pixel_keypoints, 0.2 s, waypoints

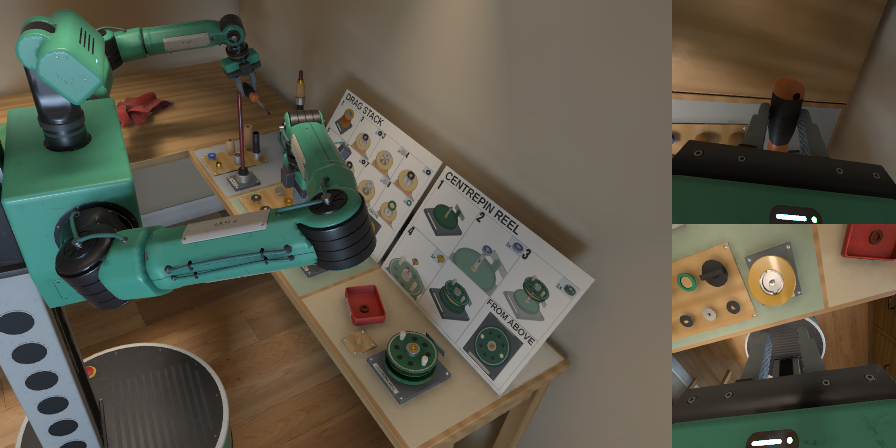R -78 -34 1244, -6 77 64, 43 60 -68, 32. L -284 -435 1774, 10 66 75, 85 -45 27, 33. Base. Camera 949, 6 -77 -63

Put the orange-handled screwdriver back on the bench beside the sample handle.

R466410500 L419247518433291516421299518 B500500500
